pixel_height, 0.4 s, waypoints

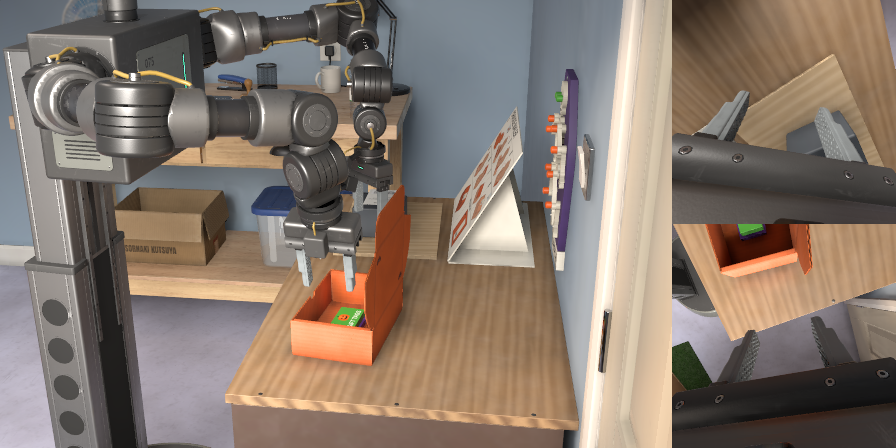R -22 571 1236, 7 97 25, 95 1 -30, 60. L 64 668 1808, 0 100 0, -56 0 83, 76. Base. Camera 785, -1 36 93, 100 2 0

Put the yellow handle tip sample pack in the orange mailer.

R328279213 L372194117500553500500
